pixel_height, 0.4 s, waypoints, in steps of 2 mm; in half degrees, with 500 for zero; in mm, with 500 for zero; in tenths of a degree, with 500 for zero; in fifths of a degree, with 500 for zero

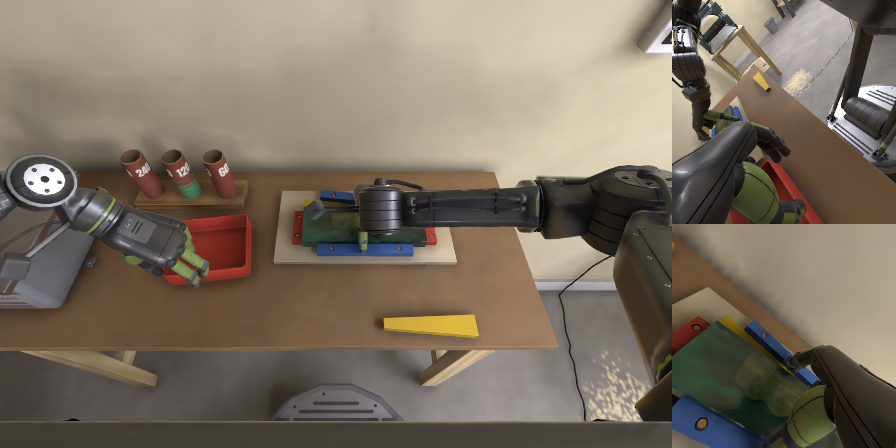R 57 577 392, 2 100 2, 1 -2 100, 96, tips 15 -12 123, 23 106 124, 6 106 125, -10 41 65, -21 40 59. L -269 507 239, 0 100 1, -98 0 18, 54, tips 15 -12 124, 23 -82 125, 6 -81 125, -10 -40 66, -22 -39 60. Base. Head 0 56. Camera 1396, 0 83 56, 100 0 0

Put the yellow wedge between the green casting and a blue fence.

R369213426500494500500t500500500i500500500m500501500r500500500l500500501 L222281441500532500501t500500500i500500500m500500500r500500500l500500500 B500500500 E500500
